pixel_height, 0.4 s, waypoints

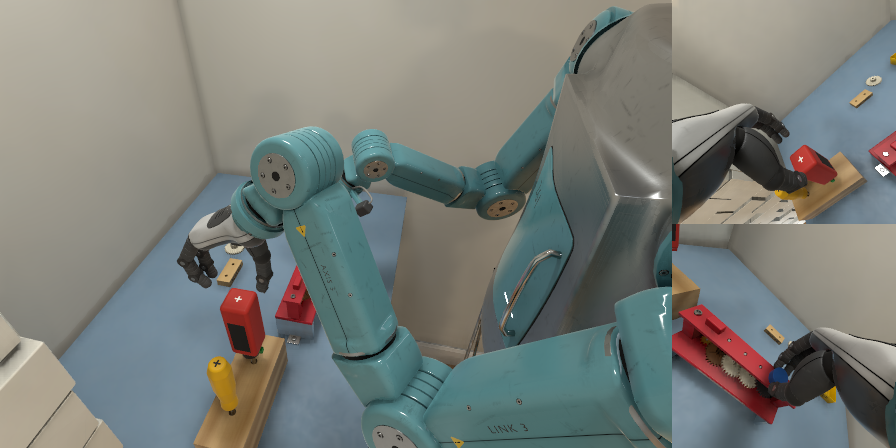R -43 536 606, 0 100 0, -98 0 21, 19, tips 15 30 124, 24 64 125, 6 65 125. L -134 391 361, 0 100 0, 98 0 -22, 60, tips 15 -10 124, 24 -84 125, 6 -85 125. Base. Camera 657, 0 63 77, 100 0 0

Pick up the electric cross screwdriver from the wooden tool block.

R314236124500500500485t502517495i498490497m500491497 L234278266500500500501t500501500i500501500m500500500
